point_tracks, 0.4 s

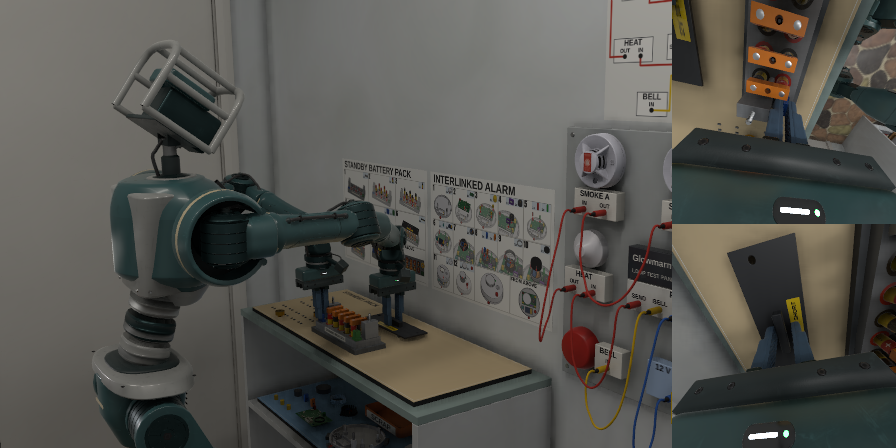R 143 238 1955, 3 98 19, -86 12 -49, 22. L -36 222 1952, 5 98 20, -87 14 -48, 5. Base. Camera 646, -3 -98 -19
0: (391.4, 271.7, 1.932)
1: (399.2, 316.7, 1.965)
2: (385.4, 319.8, 1.945)
10: (317.8, 265.2, 1.928)
11: (316.0, 312.8, 1.945)
12: (324.9, 310.8, 1.958)
base: (0.000, 0.000, 0.000)

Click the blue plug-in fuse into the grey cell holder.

0: (392.2, 272.1, 1.934)
1: (399.9, 317.1, 1.966)
2: (386.0, 320.1, 1.946)
10: (318.2, 264.3, 1.929)
11: (317.2, 311.7, 1.947)
12: (324.2, 310.2, 1.957)
